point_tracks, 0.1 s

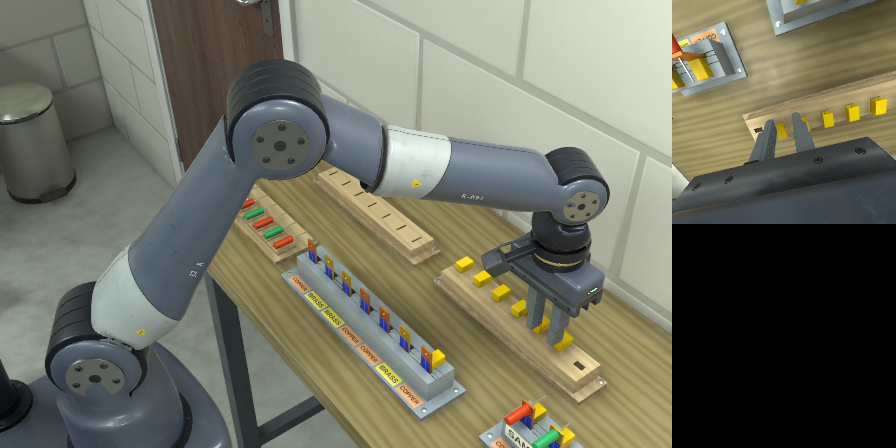R 269 132 1024, 4 78 63, -57 -49 65, 25. Base. Camera 827, -4 -78 -62
0: (556.3, 255.5, 0.948)
1: (557.1, 336.1, 1.009)
2: (531.2, 315.9, 1.038)
base: (0.000, 0.000, 0.000)

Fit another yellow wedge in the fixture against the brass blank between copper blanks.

0: (574.2, 257.0, 0.957)
1: (574.5, 336.7, 1.017)
2: (548.3, 316.7, 1.047)
